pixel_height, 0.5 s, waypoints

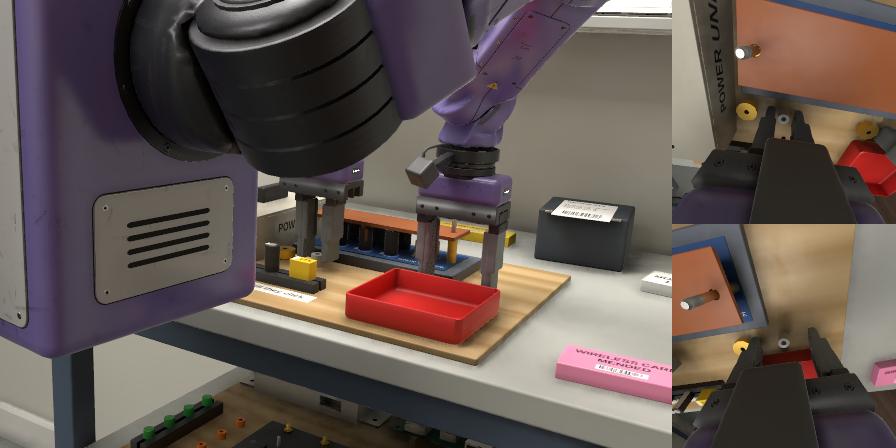R 152 258 853, 0 100 0, 86 0 -51, 66. L -10 258 951, 0 100 0, 86 0 -52, 25. Base. Camera 288, 1 23 97, 100 -5 0

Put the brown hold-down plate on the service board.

R453200118500459500500 L309181118500500500500 B500500500
